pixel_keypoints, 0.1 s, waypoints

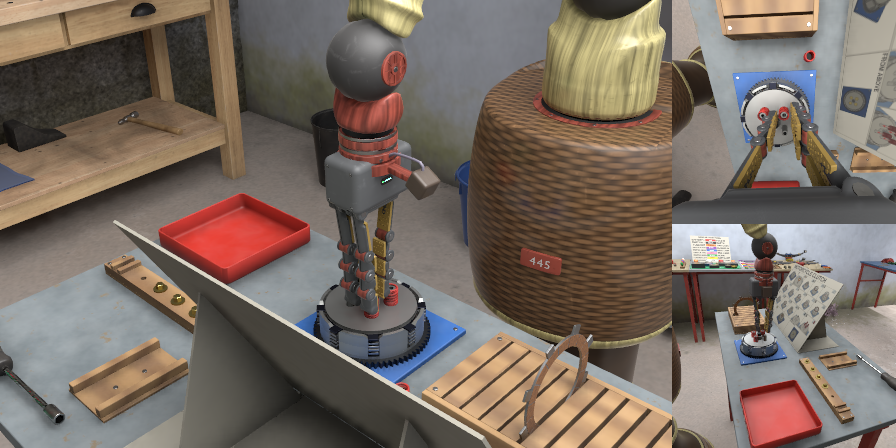R 42 75 945, 4 87 49, -70 37 -60, 22. Camera 620, -3 -87 -49

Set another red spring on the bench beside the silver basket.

R533466505547587504523609504
